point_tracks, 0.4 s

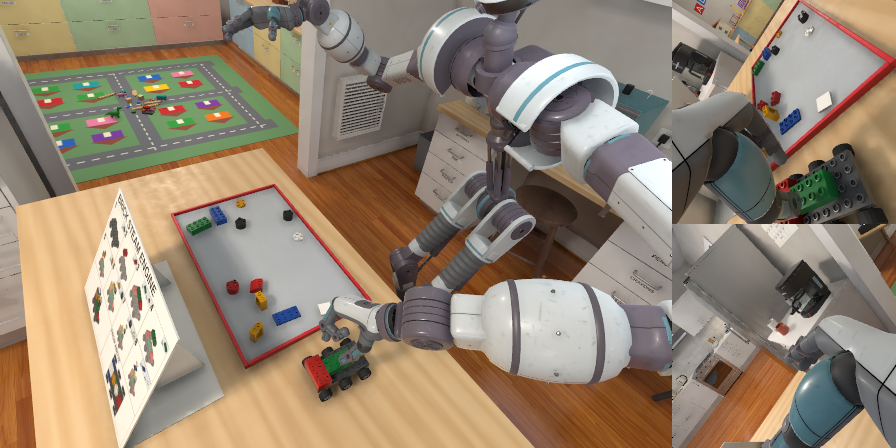R -249 -551 1043, -29 79 -54, -96 -21 21, 119, tips 21 -14 152, 30 130 154, 6 130 155. L 1 254 755, -40 79 47, 62 61 -49, 22, tips 21 -29 153, 22 -88 155, 8 -54 90. Base. Camera 783, 10 -73 -67
0: (265.1, 12.4, 1.107)
1: (271.0, 34.7, 1.028)
2: (227.4, 30.0, 1.057)
3: (0.021, -0.014, 0.152)
4: (0.030, 0.130, 0.154)
5: (0.006, 0.130, 0.155)
10: (360.3, 305.2, 0.699)
11: (341.6, 352.2, 0.744)
12: (329.2, 336.7, 0.765)
13: (0.021, -0.029, 0.153)
14: (0.022, -0.088, 0.155)
15: (0.008, -0.054, 0.090)
base: (0.000, 0.000, 0.000)

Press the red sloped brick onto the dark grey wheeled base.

0: (264.9, 12.7, 1.107)
1: (270.8, 35.0, 1.029)
2: (227.1, 30.3, 1.057)
10: (340.7, 285.7, 0.719)
11: (329.6, 334.8, 0.763)
12: (313.9, 323.7, 0.776)
14: (0.022, -0.087, 0.155)
15: (0.008, -0.054, 0.092)
